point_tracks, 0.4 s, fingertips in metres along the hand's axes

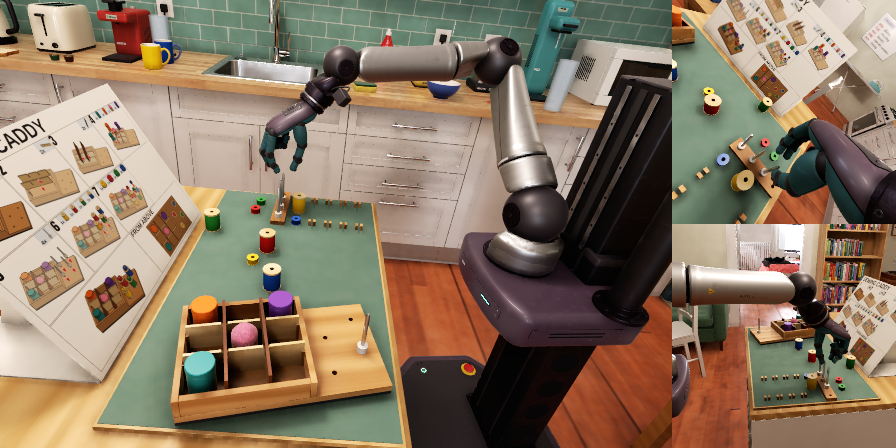R -112 -127 858, -10 85 51, -95 7 -30, 22, tips 15 28 124, 23 65 125, 7 65 126, -10 40 65, -21 39 59. Base. Camera 1310, 10 -85 -52
0: (285.5, 109.2, 0.796)
1: (293.1, 164.2, 0.864)
2: (274.0, 164.8, 0.852)
3 thumb: (0.015, 0.028, 0.124)
4 index: (0.023, 0.065, 0.125)
5 middle: (0.007, 0.065, 0.126)
6 ring: (-0.010, 0.040, 0.065)
7 little: (-0.021, 0.039, 0.059)
base: (0.000, 0.000, 0.000)

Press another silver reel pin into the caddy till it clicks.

0: (284.4, 109.1, 0.806)
1: (291.9, 163.4, 0.874)
2: (273.0, 163.9, 0.862)
